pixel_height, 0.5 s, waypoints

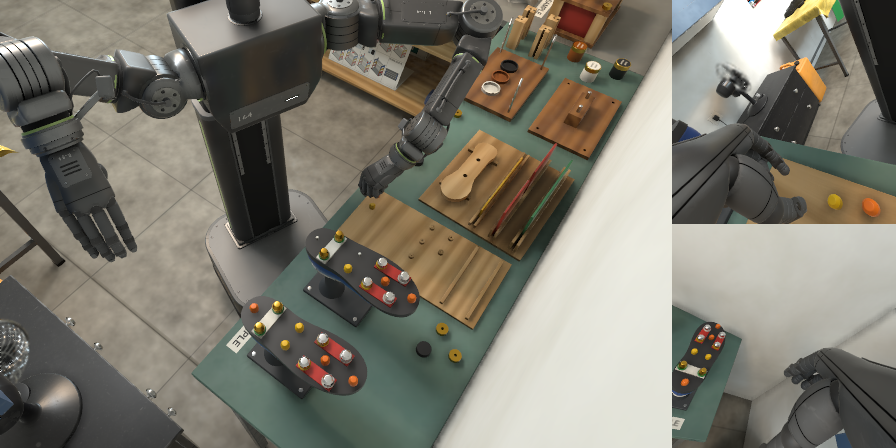R -284 538 362, 0 100 0, 52 0 -85, 81, tips 13 -10 103, 18 89 104, 3 90 105, -11 90 102, -24 88 86. L 104 920 709, 0 100 0, 95 0 32, 15, tips 13 -20 105, 12 -59 105, 6 -37 62, -8 -33 56, -18 -32 50. Base. Camera 1015, 1 83 55, 100 -2 0

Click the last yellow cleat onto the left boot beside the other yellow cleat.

R114219476 L372196053501503499501t500500500i500500500m500500500r500500499l500500500 B500500500
